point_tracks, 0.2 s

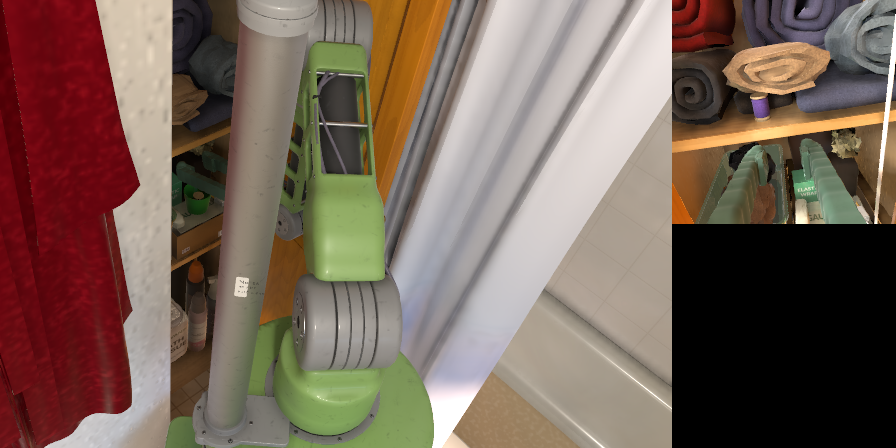R -302 -125 1447, -71 -34 62, 71 -41 58, 44. Camera 1930, 18 -69 -70
0: (230.5, 182.6, 1.373)
1: (184.9, 171.2, 1.429)
2: (208.9, 160.6, 1.465)

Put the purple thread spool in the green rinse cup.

0: (223.9, 175.6, 1.343)
1: (175.7, 158.6, 1.389)
2: (200.3, 147.6, 1.426)
